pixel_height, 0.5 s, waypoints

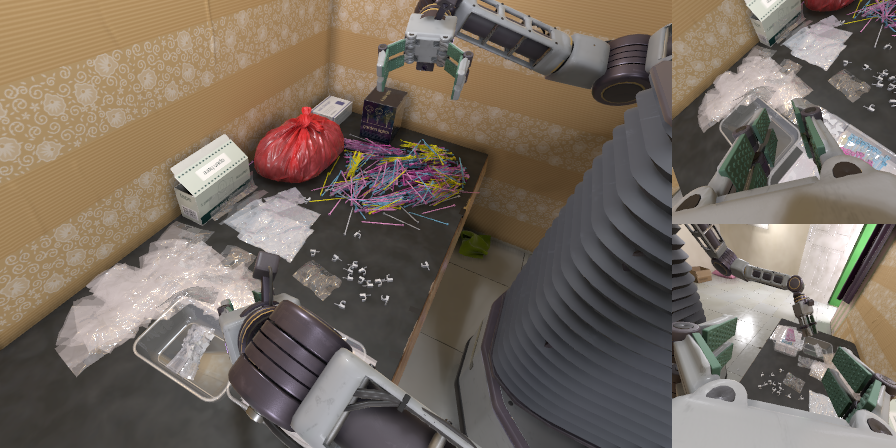R 150 235 585, -26 32 -91, -95 8 30, 112. L -91 443 276, -33 71 63, 89 1 46, 32. Camera 588, 5 69 72, 100 -7 0

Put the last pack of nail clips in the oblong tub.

R417083353500500500500 L270311149500501500500
